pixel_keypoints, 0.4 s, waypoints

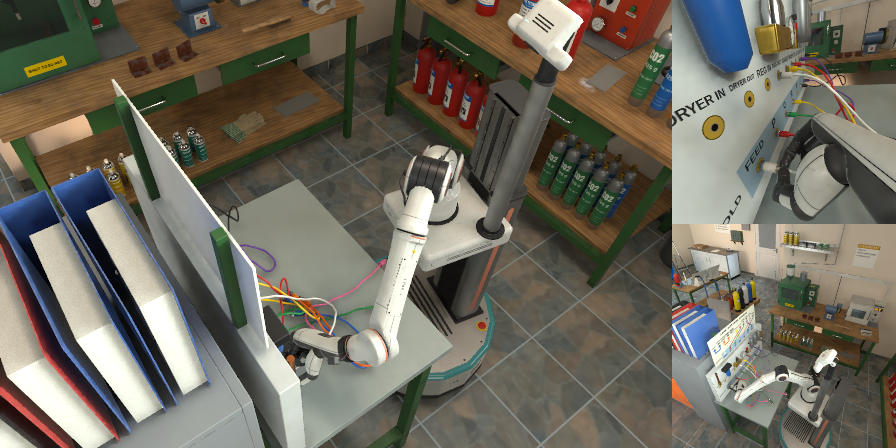R -133 399 1415, -55 77 31, -59 -63 51, 0, tips 24 56 155, 27 75 157, 10 64 88, -15 61 79, -31 59 72. Base. Camera 1409, 1 -64 -77

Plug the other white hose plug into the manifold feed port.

R473677501452732499446719502t500489500i497513499m499498514r501495511l502496509 B500500500
